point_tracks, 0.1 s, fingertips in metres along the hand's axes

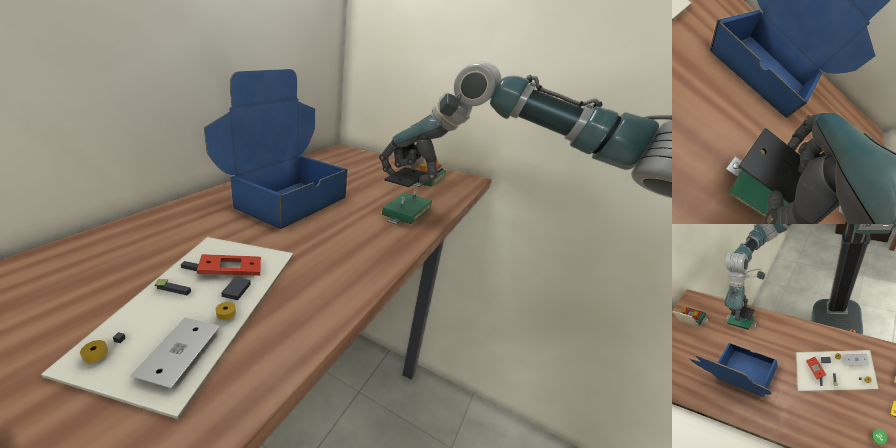R 149 -94 760, -2 89 45, -86 -25 45, 34, tips 15 13 111, 15 80 112, 6 45 62, -10 43 56, -22 42 51. Base. Camera 345, 5 -89 -46
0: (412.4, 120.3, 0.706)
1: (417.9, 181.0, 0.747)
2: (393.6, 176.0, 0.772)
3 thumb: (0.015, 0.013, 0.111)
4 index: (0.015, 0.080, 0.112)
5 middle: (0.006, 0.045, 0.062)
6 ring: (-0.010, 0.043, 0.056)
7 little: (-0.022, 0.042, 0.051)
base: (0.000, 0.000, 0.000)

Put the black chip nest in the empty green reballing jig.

0: (418.4, 128.5, 0.730)
1: (420.2, 186.1, 0.775)
2: (403.2, 182.5, 0.793)
3 thumb: (0.015, 0.019, 0.111)
4 index: (0.017, 0.073, 0.110)
5 middle: (0.006, 0.045, 0.063)
6 ring: (-0.011, 0.043, 0.055)
7 little: (-0.021, 0.041, 0.051)
